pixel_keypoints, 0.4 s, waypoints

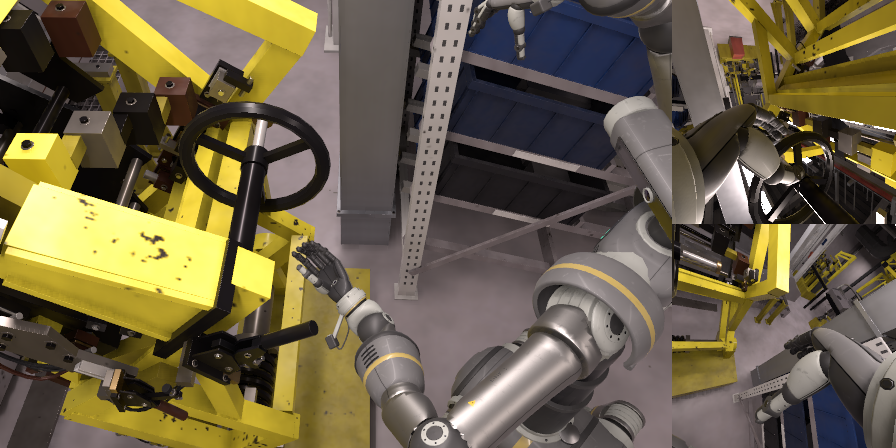R 276 -312 943, 1 61 79, -68 -58 46, 81, tips 13 -10 103, 18 89 104, 3 90 105, -11 90 102, -24 88 86. L -72 74 1086, -72 -57 -40, 16 42 -89, 48, tips 12 -9 104, 17 -69 105, 3 -70 105, -11 -70 102, -23 -72 92. Camera 2166, -1 -61 -79

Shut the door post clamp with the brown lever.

R676134500 L482684487449645481434634474t500500500i500500500m500500500r500500500l500500500
